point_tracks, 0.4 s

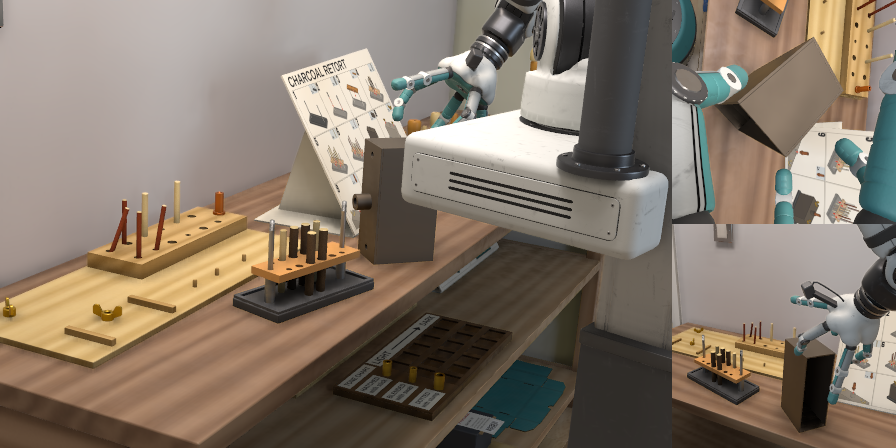R 148 -149 1810, -62 79 -6, -40 -25 88, 102, tips 0 -59 147, 113 -37 129, 34 47 146, -35 47 146, -111 -36 131. Base. Camera 580, 6 -96 -29
0: (471.5, 73.0, 1.818)
1: (444.7, 137.4, 1.757)
2: (409.1, 124.4, 1.864)
3: (0.000, -0.059, 0.147)
4: (0.113, -0.037, 0.129)
5: (0.034, 0.047, 0.146)
6: (-0.035, 0.047, 0.146)
7: (-0.111, -0.036, 0.131)
base: (0.000, 0.000, 0.000)

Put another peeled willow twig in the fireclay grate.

0: (486.2, 90.4, 1.824)
1: (451.8, 151.5, 1.764)
2: (419.4, 134.8, 1.873)
4: (0.113, -0.036, 0.130)
5: (0.035, 0.048, 0.146)
6: (-0.034, 0.047, 0.146)
7: (-0.114, -0.037, 0.128)
